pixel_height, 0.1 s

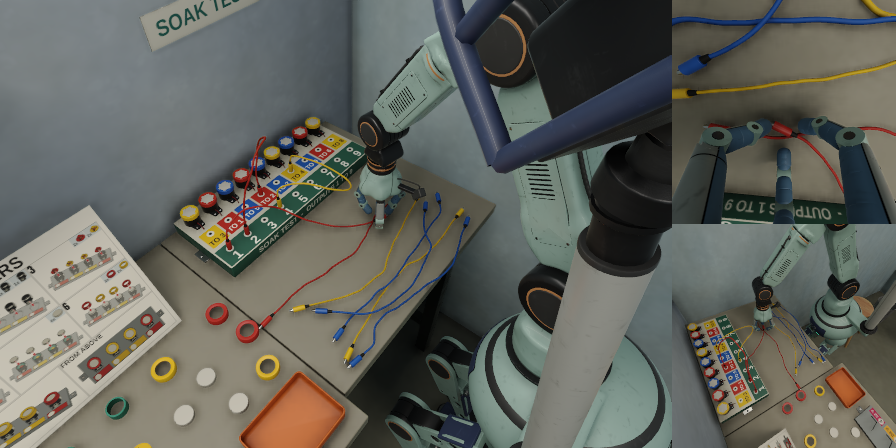R 80 760 680, 2 100 2, -89 2 -45, 36, tips 0 -25 147, 23 13 146, -23 13 147. Base. Camera 781, -2 76 65, 100 3 0

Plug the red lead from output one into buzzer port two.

R378215014500500500489t500500500i493496501m507496501 B500500500
